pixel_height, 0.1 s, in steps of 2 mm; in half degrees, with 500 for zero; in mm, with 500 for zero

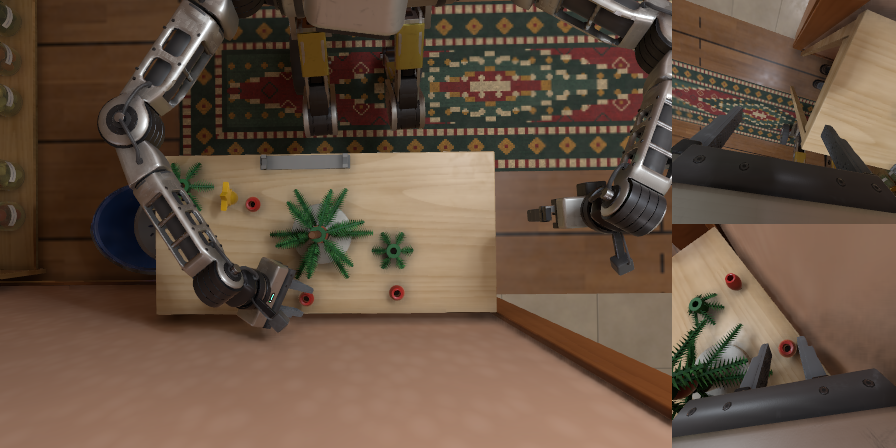R -91 974 -132, 54 81 -24, -41 0 -91, 37. L 379 914 29, 0 100 0, -100 0 -7, 110. Camera 1836, -3 100 1, 100 3 0

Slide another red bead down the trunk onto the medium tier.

R301299424500500500500 L567212461
